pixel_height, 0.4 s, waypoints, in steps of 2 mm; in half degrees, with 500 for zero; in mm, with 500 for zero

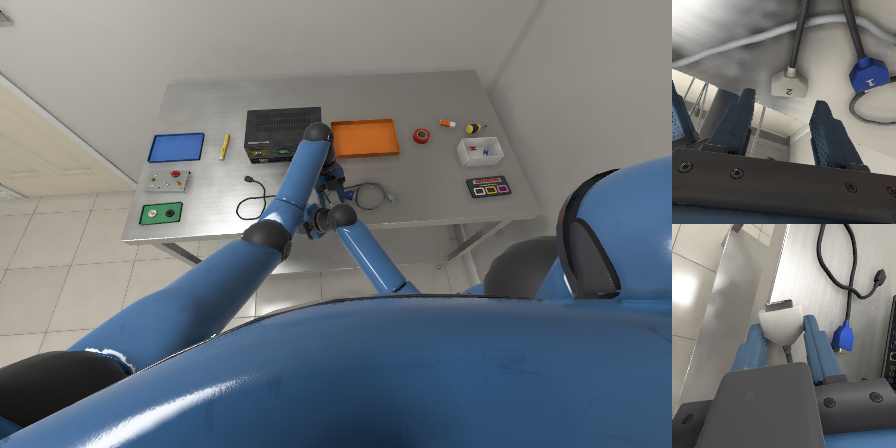R -133 744 350, -67 70 26, -41 -64 65, 38. L -12 724 418, 15 93 -32, 91 0 42, 54. Camera 1629, 0 91 42, 100 0 0

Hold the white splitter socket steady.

R293222442500500500462 L333206436505489502500
